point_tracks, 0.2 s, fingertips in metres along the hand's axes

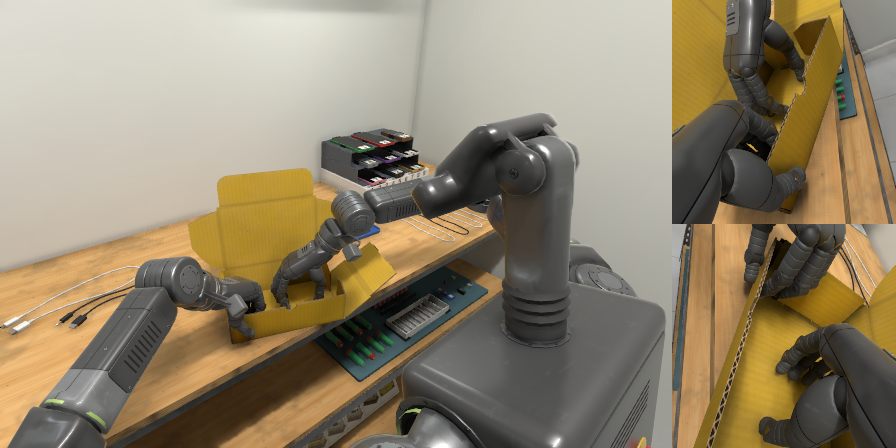R -74 164 851, -3 88 47, -99 5 -15, 46, tips 15 16 125, 21 76 126, 5 78 125, -13 79 122, -27 81 109. L -160 193 759, 8 83 55, -47 52 -71, 4, tips 22 -38 123, 21 -59 125, 4 -56 122, -12 -58 121, -25 -65 109. Base. Camera 1384, 3 -88 -47
0: (299.0, 252.4, 0.795)
1: (315.6, 299.8, 0.856)
2: (284.0, 302.2, 0.846)
3 thumb: (0.015, 0.016, 0.125)
4 index: (0.021, 0.076, 0.126)
5 middle: (0.005, 0.078, 0.125)
6 ring: (-0.013, 0.079, 0.122)
7 little: (-0.027, 0.081, 0.109)
10: (235.6, 277.6, 0.693)
11: (245.4, 330.7, 0.750)
12: (253.5, 321.6, 0.768)
13 thumb: (0.022, -0.038, 0.123)
14 index: (0.021, -0.059, 0.125)
15 middle: (0.004, -0.056, 0.122)
16 ring: (-0.012, -0.058, 0.121)
17 little: (-0.025, -0.065, 0.109)
base: (0.000, 0.000, 0.000)

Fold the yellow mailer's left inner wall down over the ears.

0: (298.4, 258.4, 0.801)
1: (318.1, 304.3, 0.862)
2: (283.9, 307.9, 0.853)
3 thumb: (0.015, 0.015, 0.125)
4 index: (0.021, 0.083, 0.126)
5 middle: (0.005, 0.082, 0.126)
10: (234.9, 278.1, 0.694)
11: (244.2, 331.9, 0.750)
12: (253.6, 321.4, 0.770)
13 thumb: (0.021, -0.037, 0.123)
14 index: (0.022, -0.061, 0.125)
15 middle: (0.004, -0.059, 0.122)
16 ring: (-0.012, -0.060, 0.121)
17 little: (-0.025, -0.067, 0.109)
